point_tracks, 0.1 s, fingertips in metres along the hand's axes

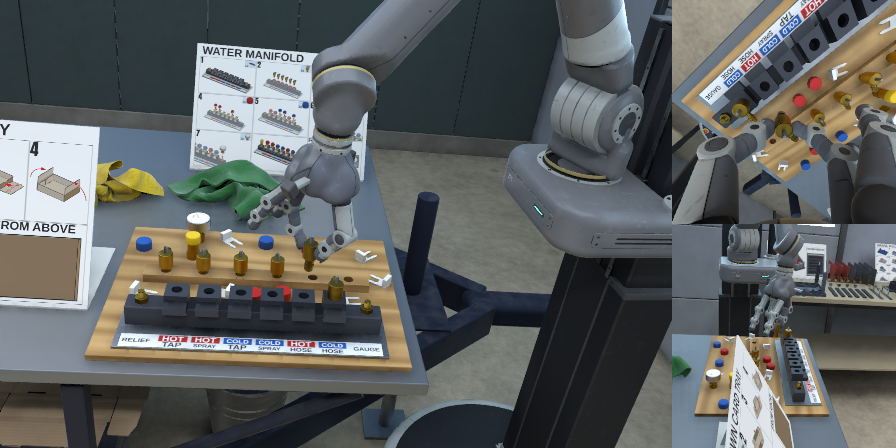R -39 30 1073, -18 82 54, -77 -46 43, 19, tips 0 -23 176, 30 101 174, 0 19 178, -30 101 174. Camera 707, 10 -86 -49
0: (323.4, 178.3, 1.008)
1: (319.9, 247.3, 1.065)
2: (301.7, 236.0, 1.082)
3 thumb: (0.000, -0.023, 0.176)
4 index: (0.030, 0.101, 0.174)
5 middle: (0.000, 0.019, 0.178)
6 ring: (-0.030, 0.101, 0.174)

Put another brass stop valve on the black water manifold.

0: (319.6, 192.7, 0.974)
1: (312.8, 261.0, 1.034)
2: (301.0, 253.5, 1.045)
3 thumb: (0.000, -0.013, 0.171)
4 index: (0.030, 0.098, 0.176)
5 middle: (0.000, 0.002, 0.172)
6 ring: (-0.030, 0.098, 0.176)
